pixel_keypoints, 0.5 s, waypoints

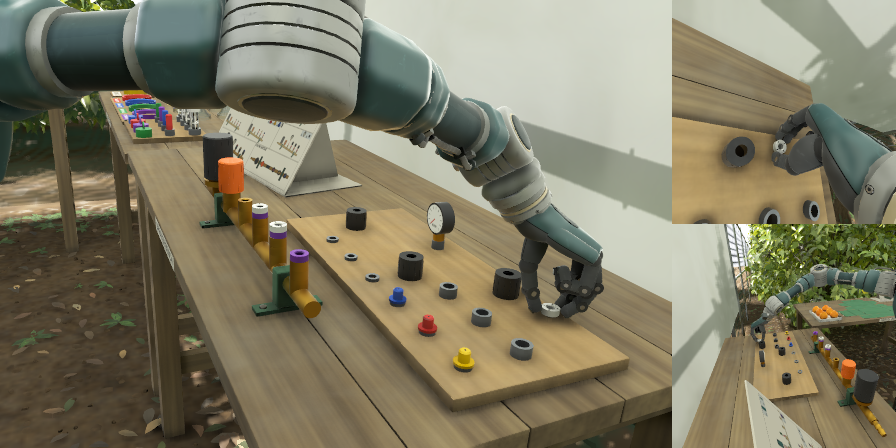R 267 98 736, -4 94 34, 100 4 1, 20, tips 16 28 125, 23 62 126, 6 65 125, -10 40 66, -22 40 59. Base. Camera 369, 4 -94 -34

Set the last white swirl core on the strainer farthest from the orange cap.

R728481501704617501721618501t500509498i499494499m500495500r500500498l501500498 B500500500
